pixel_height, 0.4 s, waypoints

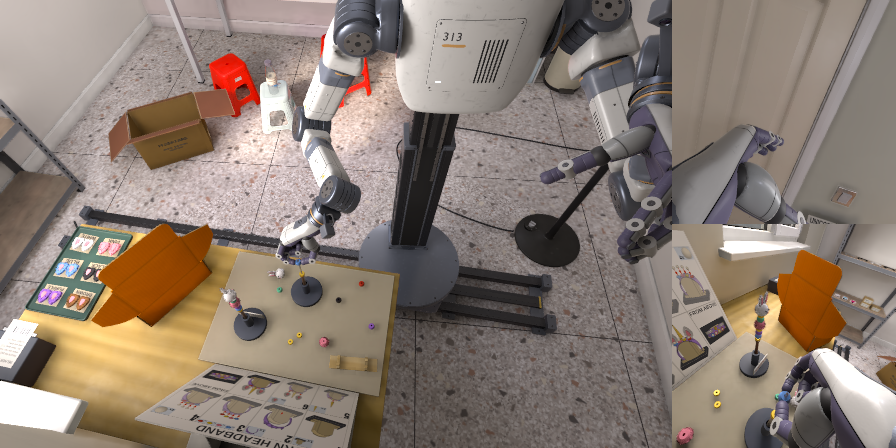R -134 847 433, -2 93 -37, -100 0 6, 3, tips 18 33 106, 19 59 108, 6 43 68, -10 41 61, -21 40 55. L 258 355 245, -81 46 -37, -28 25 93, 96, tips 15 12 123, 21 -106 124, 4 -106 125, -13 -107 122, -28 -104 102. Base. Camera 1032, -4 84 54, 100 5 0

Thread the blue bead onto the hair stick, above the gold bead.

R300270146500500500498t500501499i500497499m500500500r500500500l501500500 L586204678m500500500 B500500500
